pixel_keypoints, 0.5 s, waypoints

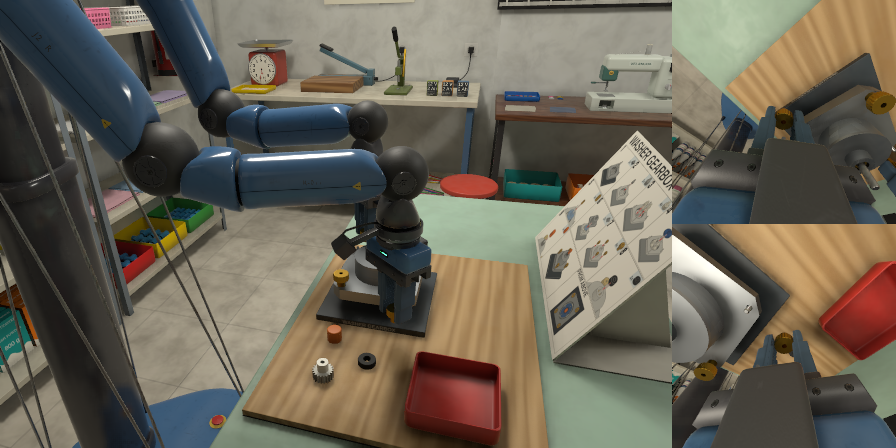R 93 132 732, 3 90 44, 54 36 -76, 26. L 63 14 951, 3 90 44, 43 39 -81, 25. Base. Camera 1367, -3 -90 -44

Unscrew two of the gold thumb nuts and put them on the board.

R558564510555654498556666521 L533447536531529545534523524 B500501500
